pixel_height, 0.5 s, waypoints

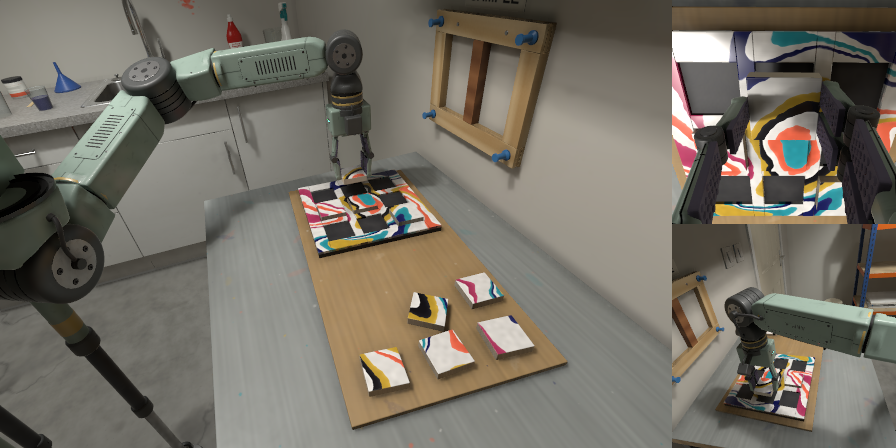R 5 380 721, 0 100 0, 97 0 24, 53. Base. Camera 459, -5 60 80, 100 8 0

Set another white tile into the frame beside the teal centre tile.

R352179048500500500491 B499500500
